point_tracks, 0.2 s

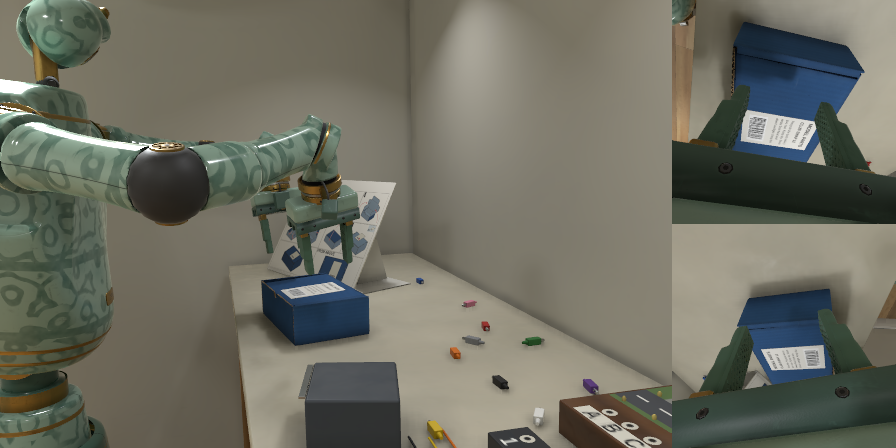R -13 62 992, 9 89 44, -91 26 -33, 60. L -111 47 1272, 17 99 -3, 92 -15 35, 60. Base. Camera 1165, -3 -99 -14
0: (320.2, 195.0, 0.939)
1: (348.7, 253.1, 1.005)
2: (305.7, 266.1, 0.978)
10: (275.2, 190.3, 1.276)
11: (301.6, 241.4, 1.286)
12: (266.6, 247.3, 1.258)
base: (0.000, 0.000, 0.000)

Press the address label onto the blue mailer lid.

0: (320.1, 195.1, 0.940)
1: (348.7, 253.2, 1.005)
2: (305.7, 266.2, 0.979)
10: (267.9, 181.9, 1.322)
11: (294.3, 231.1, 1.333)
12: (258.7, 237.0, 1.304)
